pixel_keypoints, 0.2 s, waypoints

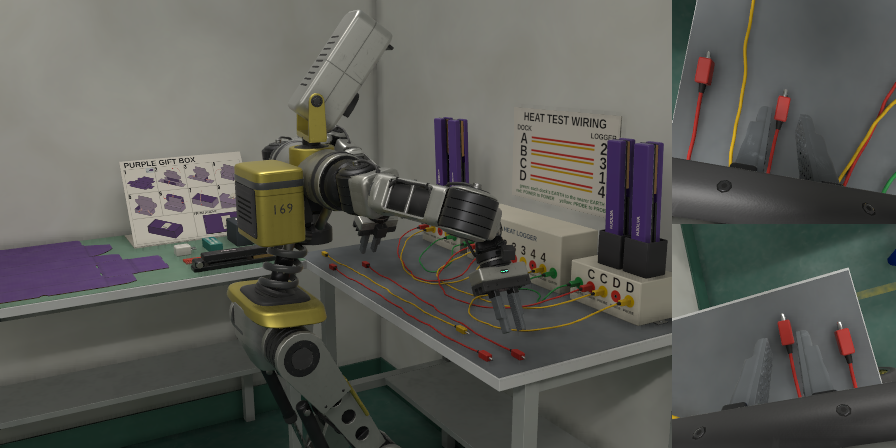R 352 202 1434, 22 94 -25, -92 12 -37, 24. L 92 67 2031, -17 74 65, 92 -12 38, 24. Base. Camera 1401, -3 -97 -23

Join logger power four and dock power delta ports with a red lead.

R658564500683647500665652500 L540486500538532500524535500 B500500500
